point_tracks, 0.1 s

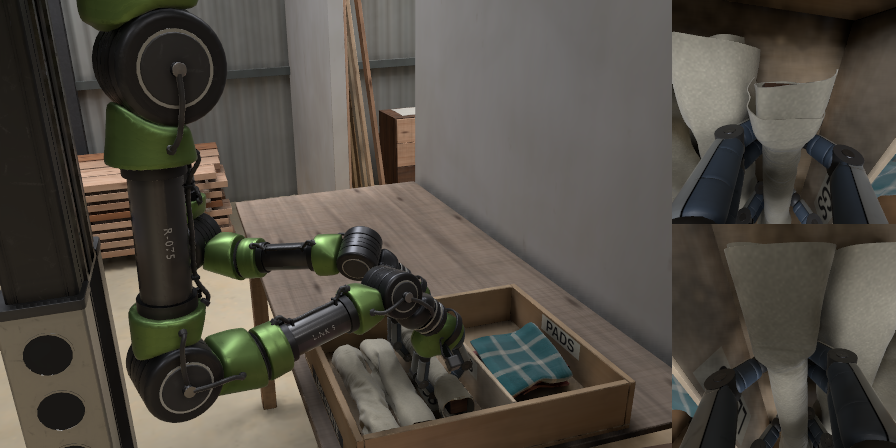R 184 282 1072, 14 87 46, -95 25 -18, 0, tips 0 -9 143, 12 7 145, -12 9 145. L 152 245 1173, 19 94 28, 95 -24 17, 0, tips 0 10 143, 12 -4 145, -12 -5 145. Base. Camera 685, -4 -94 -35
0: (436.6, 331.0, 1.016)
1: (446.6, 384.3, 1.074)
2: (435.7, 387.8, 1.070)
3: (0.000, -0.009, 0.143)
4: (0.012, 0.007, 0.145)
5: (-0.012, 0.009, 0.145)
10: (405.3, 295.0, 1.140)
11: (420.4, 351.2, 1.175)
12: (410.5, 354.1, 1.171)
13: (0.000, 0.010, 0.143)
14: (0.012, -0.004, 0.145)
15: (-0.012, -0.005, 0.145)
base: (0.000, 0.000, 0.000)

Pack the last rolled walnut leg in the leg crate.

0: (436.8, 334.8, 1.017)
1: (444.7, 388.3, 1.075)
2: (434.0, 391.5, 1.071)
3: (0.000, -0.006, 0.141)
4: (0.012, 0.004, 0.143)
5: (-0.012, 0.005, 0.143)
10: (405.6, 298.3, 1.141)
11: (418.9, 354.8, 1.176)
12: (409.0, 357.5, 1.172)
13: (0.000, 0.005, 0.141)
14: (0.012, 0.000, 0.143)
15: (-0.012, -0.001, 0.143)
